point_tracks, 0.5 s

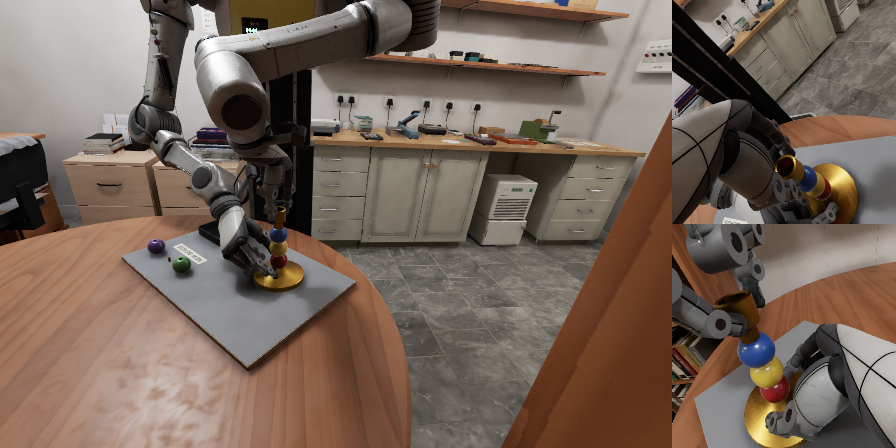R -124 82 623, 71 66 27, -8 45 -89, 27, tips 14 20 134, 17 80 136, 7 47 79, -11 44 70. L -111 -24 574, -7 90 43, -16 41 -90, 24, tips 15 -29 134, 26 -70 135, 7 -68 135, -11 -43 71. Base. Camera 392, 6 -90 -43
0: (227.8, 224.8, 0.591)
1: (277.4, 256.8, 0.644)
2: (271.5, 269.9, 0.602)
3: (0.014, 0.020, 0.134)
4: (0.017, 0.080, 0.136)
5: (0.007, 0.047, 0.079)
6: (-0.011, 0.044, 0.070)
10: (274.9, 146.3, 0.523)
11: (272.0, 214.9, 0.554)
12: (279.8, 206.1, 0.594)
13: (0.015, -0.029, 0.134)
14: (0.026, -0.070, 0.135)
15: (0.007, -0.068, 0.135)
16: (-0.011, -0.043, 0.071)
base: (0.000, 0.000, 0.000)

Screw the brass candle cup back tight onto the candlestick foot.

0: (227.9, 227.2, 0.593)
1: (277.0, 259.3, 0.646)
2: (271.2, 272.1, 0.605)
3: (0.014, 0.022, 0.134)
4: (0.016, 0.079, 0.136)
6: (-0.011, 0.043, 0.069)
10: (275.3, 146.7, 0.522)
11: (269.9, 211.9, 0.567)
12: (283.1, 210.0, 0.579)
13: (0.016, -0.047, 0.129)
14: (0.025, -0.060, 0.132)
15: (0.007, -0.062, 0.133)
16: (-0.011, -0.043, 0.066)
